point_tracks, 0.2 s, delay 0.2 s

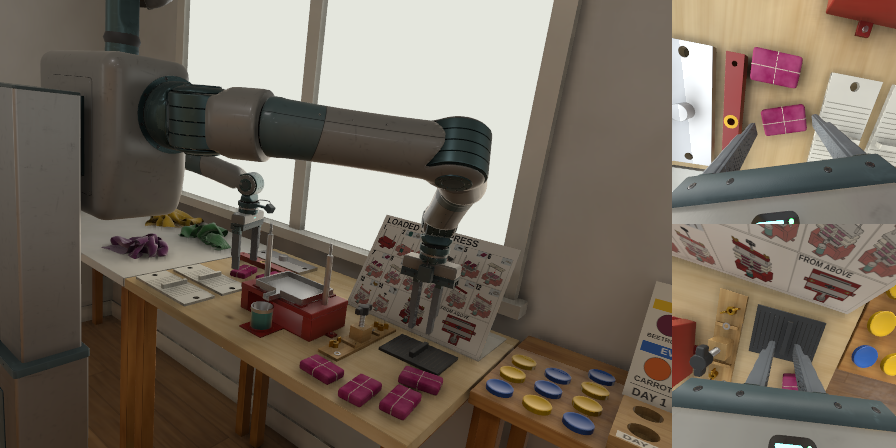R 205 244 1118, -12 97 22, 85 22 -49, 34. L -301 122 1534, -11 97 22, -35 17 -92, 102. Base. Camera 542, 11 -97 -22
0: (428.4, 277.3, 1.092)
1: (409.8, 320.6, 1.131)
2: (430.5, 327.9, 1.105)
10: (246.4, 224.9, 1.507)
11: (233.7, 264.8, 1.478)
12: (253.3, 255.6, 1.591)
base: (0.000, 0.000, 0.000)

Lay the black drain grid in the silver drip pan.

0: (428.3, 289.4, 1.100)
1: (410.7, 331.6, 1.142)
2: (430.3, 339.8, 1.111)
10: (246.4, 224.8, 1.507)
11: (233.8, 264.7, 1.478)
12: (253.3, 255.5, 1.591)
